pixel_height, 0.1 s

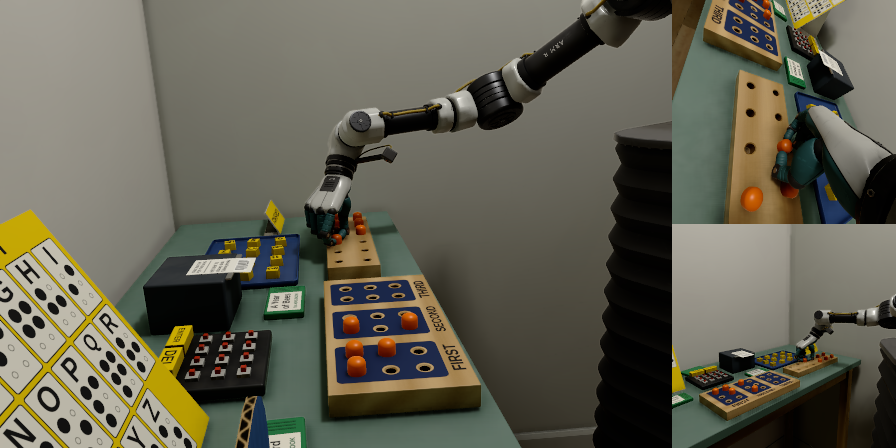R -19 339 1047, 0 100 0, -47 0 -88, 9, tips 17 30 107, 18 63 108, 6 44 74, -10 41 66, -21 39 60. Base. Camera 365, -2 27 96, 100 6 0

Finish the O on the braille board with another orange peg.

R335244025500500500499t500499499i501497498m500500497r500500498l500500498 B500500500
